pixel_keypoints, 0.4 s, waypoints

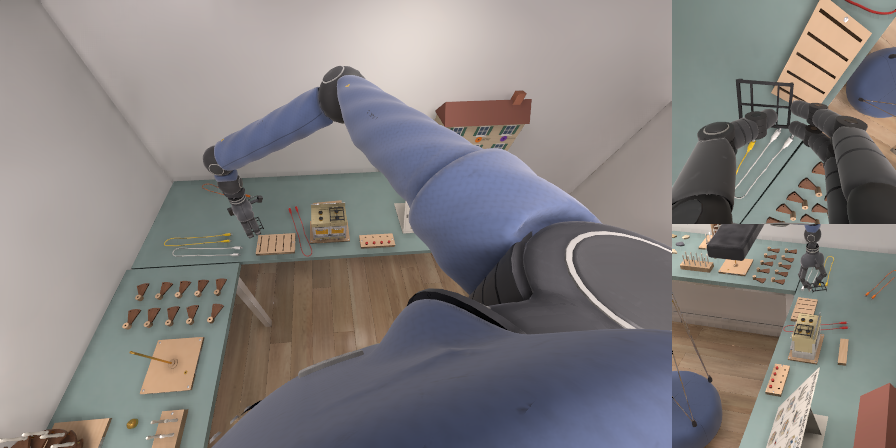R -358 20 1023, 0 60 80, 50 70 -52, 16, tips 0 -20 176, 15 18 178, -15 18 178. Base. Camera 934, 0 -61 -79

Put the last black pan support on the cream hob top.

R437466441443494443444500449t500505498i500497499m500497499 B500500500
